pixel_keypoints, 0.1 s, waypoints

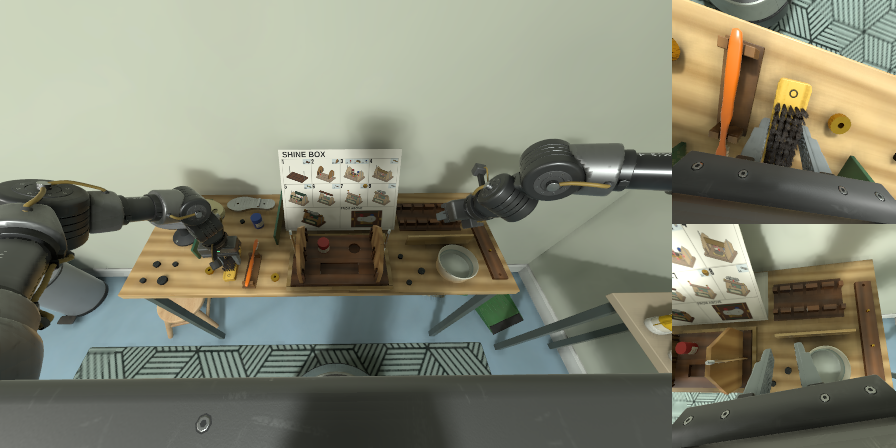R 309 -24 666, -9 13 99, 98 -14 11, 30. L -360 128 821, 0 59 80, -100 7 -5, 39. Base. Camera 1565, 0 -60 -80

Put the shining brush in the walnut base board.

R638474499601488500618484499 L375513447382545453398543453 B500500500
